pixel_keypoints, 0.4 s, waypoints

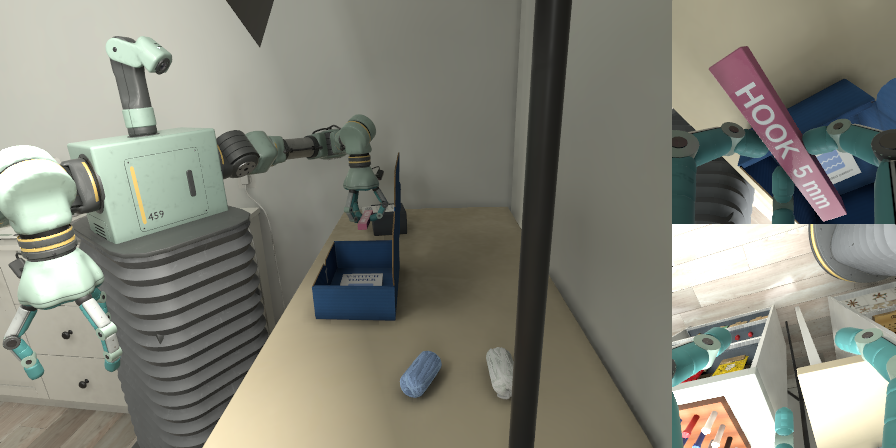R -349 177 580, 8 94 32, 83 -24 51, 95, tips 0 -56 146, 48 27 146, -48 28 147. L 75 -8 1147, 8 97 24, 98 -3 -20, 28, tips 0 24 133, 18 -11 132, -18 -11 132. Base. Camera 1273, -9 -94 -32

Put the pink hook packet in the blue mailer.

R223572499198716497294664501t500500500i500500500m500500500 L506456374517527389504527386t500494497i499506498m501506498
